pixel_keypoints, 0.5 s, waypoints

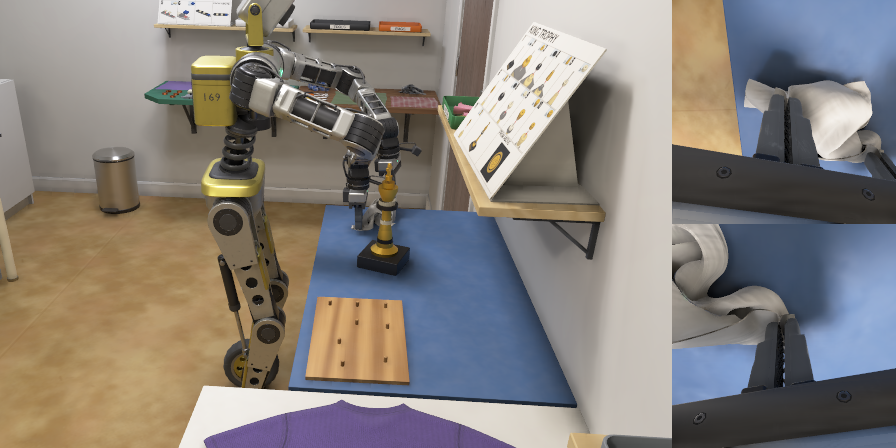R 68 2 1815, 2 91 41, -12 40 -91, 4. L 177 -94 1903, 11 93 36, -30 38 -88, 3. Base. Camera 751, 2 -91 -41

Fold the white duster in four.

R521443500522496502521503498 L552399500554455502556453498 B500500500
